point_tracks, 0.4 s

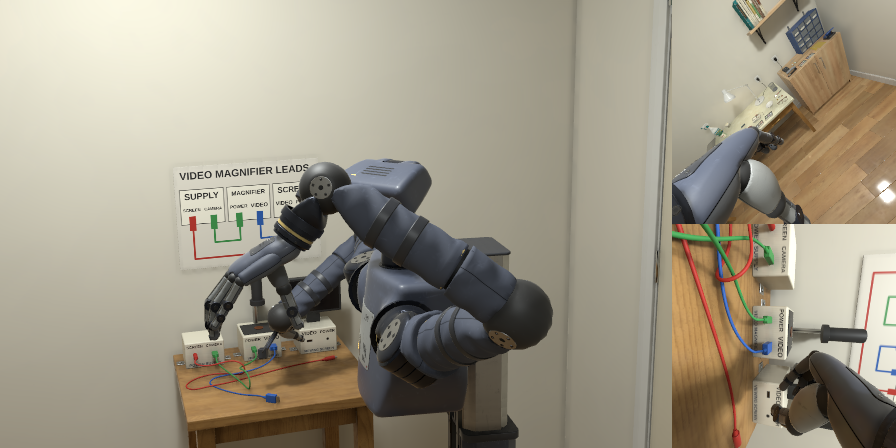R -110 314 2322, 54 46 70, -68 -26 69, 10, tips 15 29 124, 15 65 125, 7 43 74, -10 40 66, -21 39 60. L -114 144 1194, 3 98 21, 99 -6 11, 96, tips 15 12 123, 21 -106 124, 4 -106 125, -13 -107 122, -28 -104 102. Base. Camera 880, -3 -98 -21
0: (269.7, 319.2, 2.238)
1: (299.0, 337.4, 2.312)
2: (292.1, 333.6, 2.332)
3: (0.015, 0.029, 0.124)
4: (0.015, 0.065, 0.125)
5: (0.007, 0.043, 0.074)
6: (-0.010, 0.040, 0.066)
7: (-0.021, 0.039, 0.060)
10: (251.1, 242.1, 1.168)
11: (295.9, 320.7, 1.200)
12: (214.7, 326.3, 1.187)
13: (0.015, 0.012, 0.123)
14: (0.021, -0.106, 0.124)
15: (0.004, -0.106, 0.125)
16: (-0.013, -0.107, 0.122)
17: (-0.028, -0.104, 0.102)
base: (0.000, 0.000, 0.000)

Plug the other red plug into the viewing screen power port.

0: (290.0, 325.3, 2.274)
1: (322.6, 345.1, 2.329)
2: (317.6, 340.7, 2.354)
10: (251.1, 242.1, 1.168)
11: (295.9, 320.7, 1.200)
12: (214.7, 326.4, 1.187)
